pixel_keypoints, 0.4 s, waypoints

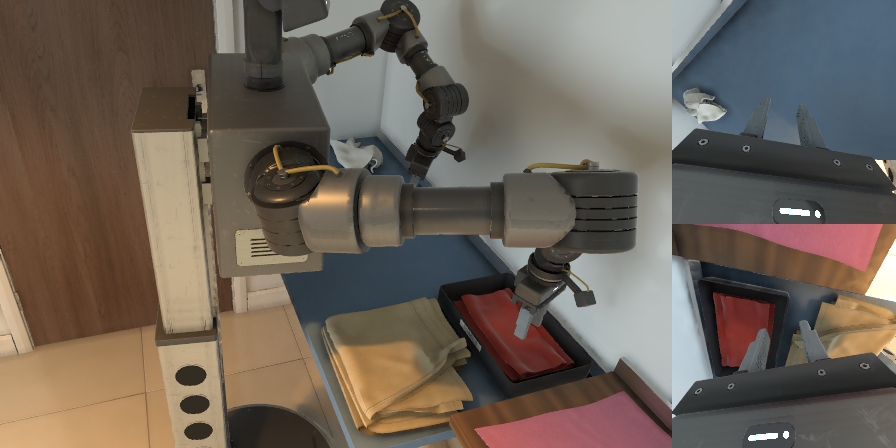R 365 192 1061, -5 83 56, -74 34 -58, 43. L 216 -114 1531, -14 60 79, -40 69 -60, 38. Base. Camera 924, 5 -83 -56

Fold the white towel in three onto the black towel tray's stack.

R697588482687646488674678477 L569387577556430584557404576 B500500500
